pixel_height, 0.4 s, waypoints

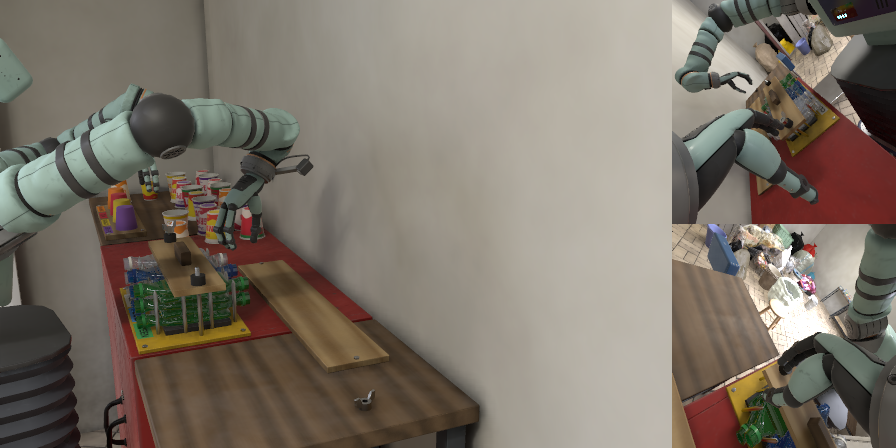R -170 331 1191, 0 100 2, -69 1 -73, 37, tips 12 15 105, 17 64 105, 3 64 105. L -435 300 1569, 0 100 0, -45 0 89, 81, tips 13 10 103, 18 -89 104, 3 -89 106. Base. Camera 506, 0 25 97, 100 2 0

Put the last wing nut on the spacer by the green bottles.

R277254176499440499501t500499500i500500501m500500500 L146183206501501500499t500500500i500500500m500501500 B500500500
